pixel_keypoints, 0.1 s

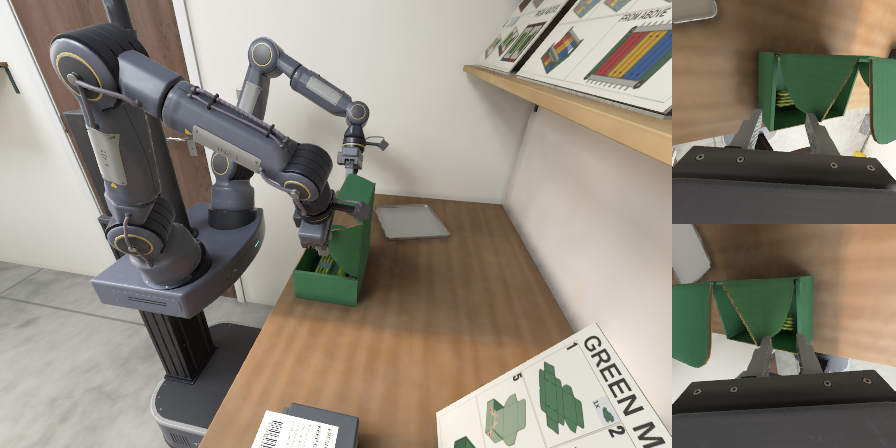R -23 41 662, 10 54 83, -19 83 -52, 30. L 41 -98 918, -10 99 5, -20 3 -98, 55. Base. Camera 1381, 0 -87 -50

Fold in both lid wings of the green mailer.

R475494438487524451481560444 L520384536514440532517444538
